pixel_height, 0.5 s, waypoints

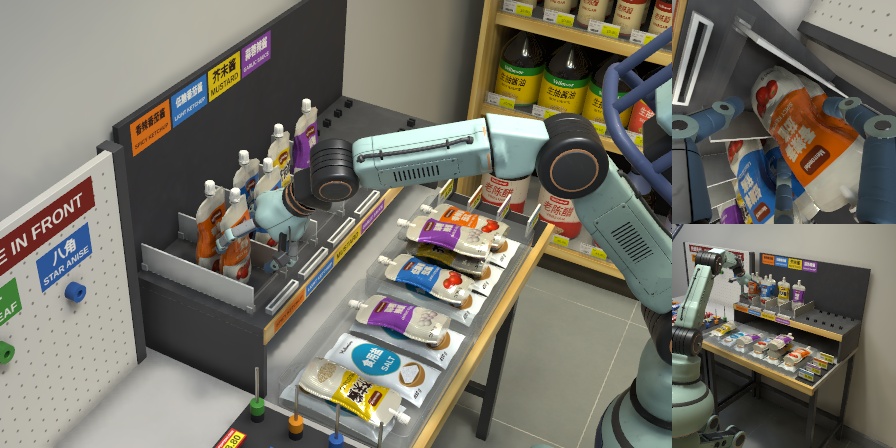R -107 953 1217, -55 79 27, -72 -61 34, 89, tips 0 -53 146, 45 26 147, -45 26 147. Base. Camera 1214, 3 60 80, 100 -4 0

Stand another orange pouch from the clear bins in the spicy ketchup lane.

R246241263500500500484t500509500i493496500m507495500 B500500500
